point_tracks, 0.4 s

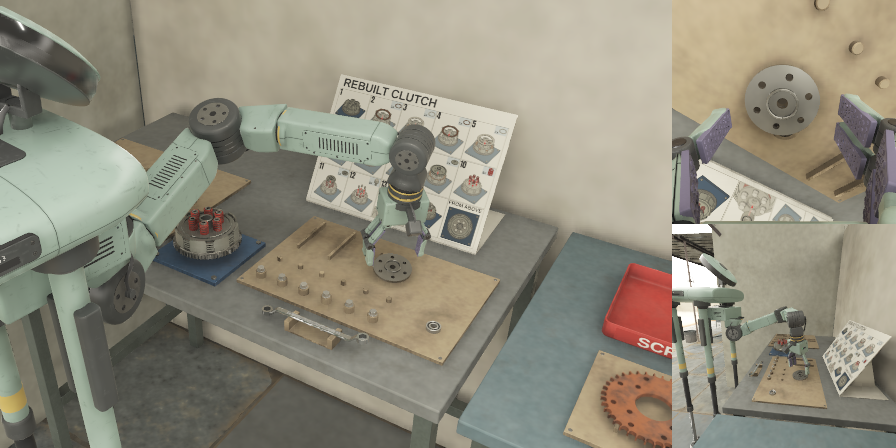R 114 55 1426, -8 75 66, -98 8 -20, 92. Base. Camera 856, 3 -85 -53
0: (401.6, 204.1, 1.347)
1: (420.4, 248.4, 1.438)
2: (365.5, 253.4, 1.415)
base: (0.000, 0.000, 0.000)

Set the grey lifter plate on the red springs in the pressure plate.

0: (401.4, 208.5, 1.352)
1: (420.5, 252.0, 1.443)
2: (365.8, 257.5, 1.421)
